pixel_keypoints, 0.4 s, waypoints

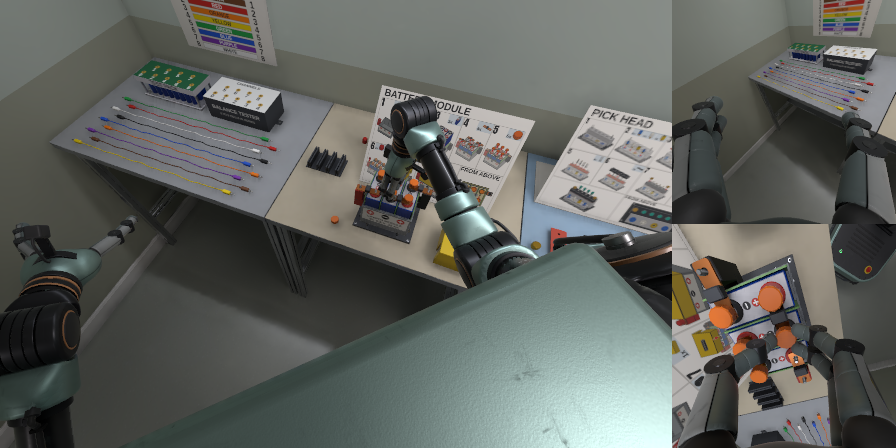R 153 -92 798, 0 52 85, -62 67 -41, 15, tips 0 -16 145, 12 16 146, -12 15 146. L -446 8 522, -40 -53 75, 91 -15 38, 126, tips 0 75 145, 12 -74 147, -12 -74 147. Base. Camera 801, 0 -51 -86

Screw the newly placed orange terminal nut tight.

R565401499560448490552447508t500510497i500493498m500493498 L226572500 B500500500
